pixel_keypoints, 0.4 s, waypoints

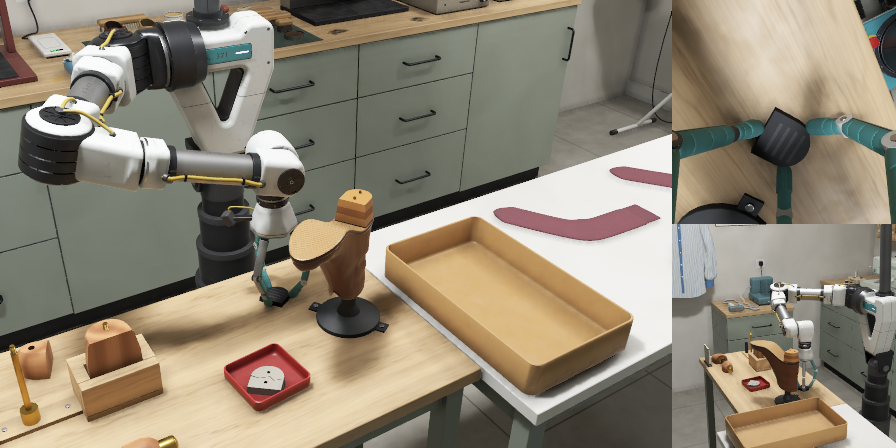R -116 133 1435, -1 86 51, 44 -45 78, 46, tips 0 -28 200, 26 15 199, -26 15 199. Camera 862, 1 -86 -51

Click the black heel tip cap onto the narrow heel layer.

R438512494433601500446581490t500517495i479488493m521487493
